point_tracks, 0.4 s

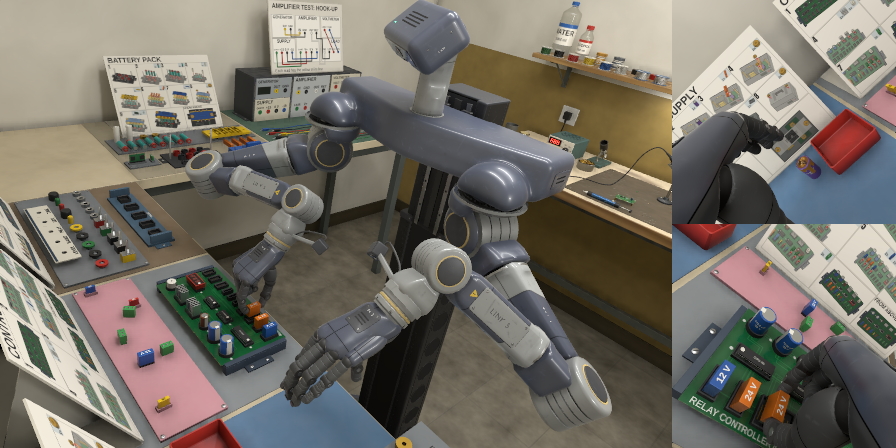R -173 171 1059, -14 87 48, -75 22 -62, 13, tips 15 28 124, 16 66 125, 7 45 62, -10 43 56, -22 42 50. L -17 226 732, -31 87 38, 82 4 57, 96, tips 15 12 123, 21 -106 124, 4 -106 125, -13 -107 122, -28 -104 102. Base. Camera 741, 14 -87 -48
0: (256.3, 256.5, 1.002)
1: (259.0, 301.8, 1.069)
2: (245.8, 306.8, 1.049)
3: (0.015, 0.028, 0.124)
4: (0.016, 0.066, 0.125)
5: (0.007, 0.045, 0.062)
6: (-0.010, 0.043, 0.056)
7: (-0.022, 0.042, 0.050)
10: (349.5, 312.0, 0.687)
11: (355.2, 373.8, 0.765)
12: (288.3, 384.3, 0.699)
13: (0.015, 0.012, 0.123)
14: (0.021, -0.106, 0.124)
15: (0.004, -0.106, 0.125)
16: (-0.013, -0.107, 0.122)
17: (-0.028, -0.104, 0.102)
base: (0.000, 0.000, 0.000)

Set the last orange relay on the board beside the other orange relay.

0: (255.9, 257.4, 1.004)
1: (256.7, 304.1, 1.066)
2: (248.4, 307.0, 1.054)
3: (0.016, 0.038, 0.121)
4: (0.016, 0.055, 0.123)
7: (-0.021, 0.042, 0.050)
10: (349.5, 311.9, 0.687)
11: (355.2, 373.7, 0.765)
12: (288.3, 384.2, 0.699)
